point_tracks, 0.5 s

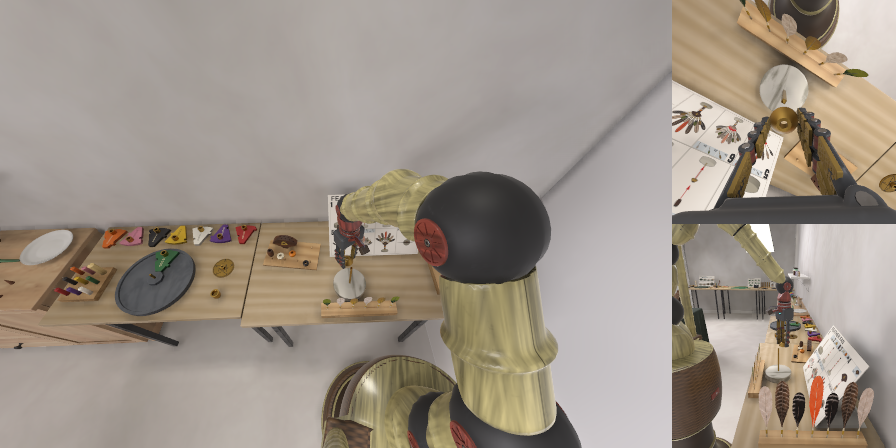R 42 127 841, 0 62 79, -82 45 -35, 44. Base. Camera 937, 0 -62 -79
0: (347.5, 238.8, 0.746)
1: (352.8, 252.6, 0.852)
2: (339.2, 261.1, 0.829)
base: (0.000, 0.000, 0.000)

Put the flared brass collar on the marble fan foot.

0: (352.7, 246.5, 0.736)
1: (356.4, 260.1, 0.840)
2: (344.8, 267.6, 0.821)
